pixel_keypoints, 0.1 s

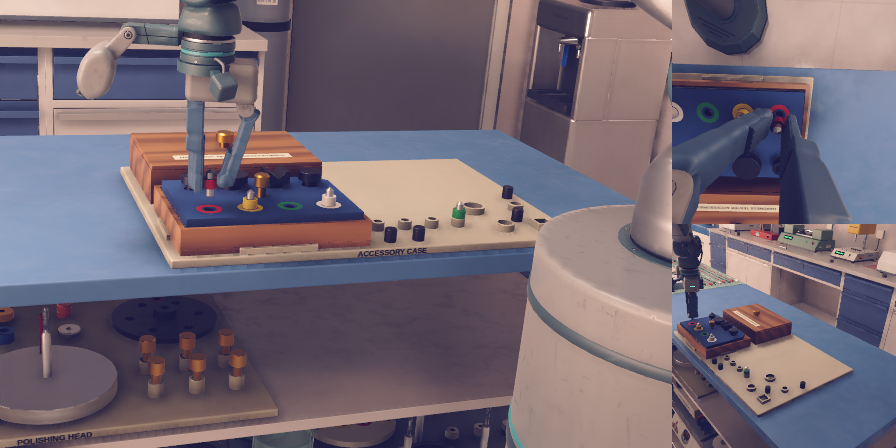R -161 -53 1226, -8 94 32, -99 -4 -11, 16. Base. Camera 455, 8 -94 -33

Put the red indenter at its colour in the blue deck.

R371300503380446502355444503 B500500500
